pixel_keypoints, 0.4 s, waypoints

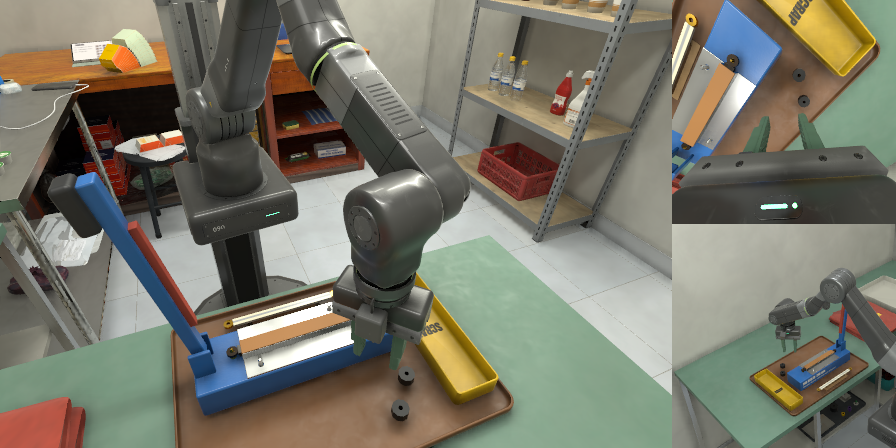R 56 171 520, 1 81 59, 90 25 -36, 40. Base. Camera 573, -1 -80 -59

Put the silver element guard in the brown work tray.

R479552585473624590493666559 B500500500
